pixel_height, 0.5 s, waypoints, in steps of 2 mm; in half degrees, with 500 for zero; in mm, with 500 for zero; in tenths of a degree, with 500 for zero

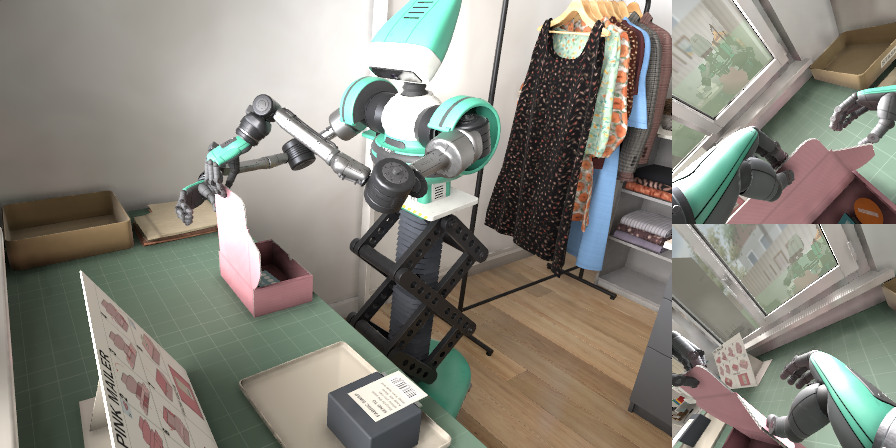R -336 501 1251, 51 27 -82, -85 0 -53, 53, tips 15 14 124, 21 82 125, 4 82 125, -12 82 122, -27 85 109. L -256 406 1147, -2 100 0, 95 2 32, 0, tips 17 -42 123, 21 -54 125, 5 -51 124, -13 -48 121, -27 -51 109. Base. Camera 1440, 1 39 92, 100 -3 0

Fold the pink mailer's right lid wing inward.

R219219464501499501506t499495500i500500500m500500500r500500500l500500500 L223193512500500499500t500468482i498523488m500509496r502504498 B500500500
